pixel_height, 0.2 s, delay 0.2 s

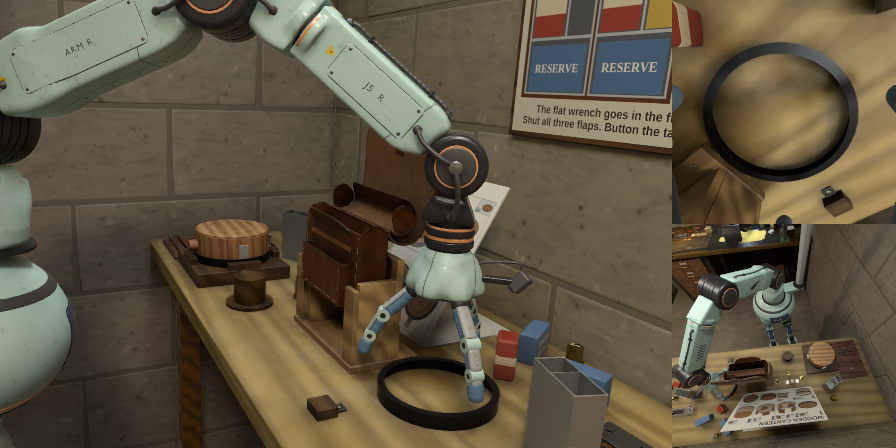R 143 332 683, -1 100 0, -67 -1 -74, 142, tips 0 -92 141, 80 46 140, -81 47 140. Base. Camera 377, 1 23 97, 100 -4 0

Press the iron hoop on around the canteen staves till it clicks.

R437383009499501499500t500503502i497498502m504498502 B500500500
